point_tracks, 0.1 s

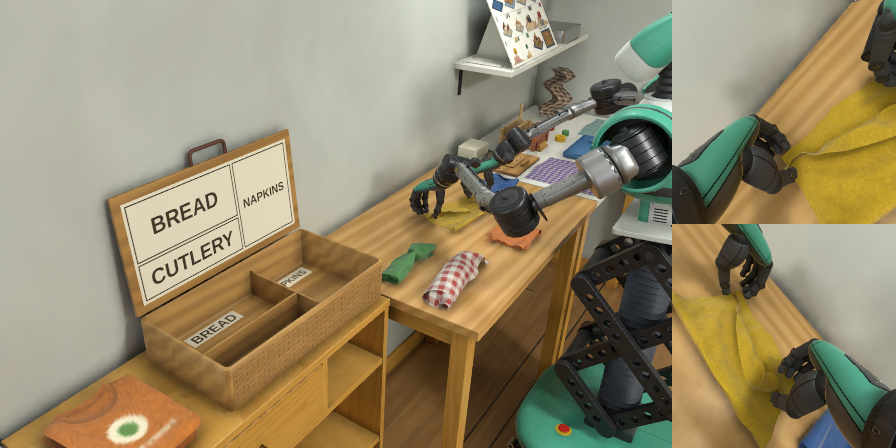R 453 -95 2067, -1 89 46, -95 -16 28, 30, tips 15 24 124, 21 69 126, 4 68 125, -12 68 121, -28 70 109. L 289 -38 1970, 1 89 46, 58 37 -72, 29, tips 15 -25 124, 21 -68 126, 4 -69 125, -12 -69 122, -28 -70 109. Base. Camera 1712, 0 -89 -46
0: (479.8, 158.9, 2.012)
1: (483.2, 194.7, 2.060)
2: (467.7, 192.5, 2.074)
3: (0.015, 0.024, 0.124)
4: (0.021, 0.069, 0.126)
5: (0.004, 0.068, 0.125)
6: (-0.012, 0.068, 0.121)
7: (-0.028, 0.070, 0.109)
10: (431.5, 174.7, 1.914)
11: (434.7, 213.5, 1.952)
12: (423.7, 207.8, 1.987)
13: (0.015, -0.025, 0.124)
14: (0.021, -0.068, 0.126)
15: (0.004, -0.069, 0.125)
16: (-0.012, -0.069, 0.122)
17: (-0.028, -0.070, 0.109)
base: (0.000, 0.000, 0.000)

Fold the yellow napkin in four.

0: (479.0, 158.8, 2.014)
1: (482.6, 194.7, 2.062)
2: (466.8, 192.4, 2.076)
4: (0.021, 0.070, 0.126)
5: (0.004, 0.070, 0.126)
6: (-0.012, 0.070, 0.121)
7: (-0.028, 0.072, 0.109)
10: (431.0, 174.6, 1.916)
11: (434.3, 213.4, 1.954)
12: (423.1, 207.6, 1.990)
13: (0.015, -0.024, 0.125)
14: (0.021, -0.070, 0.126)
15: (0.004, -0.070, 0.125)
16: (-0.012, -0.069, 0.121)
17: (-0.028, -0.072, 0.109)
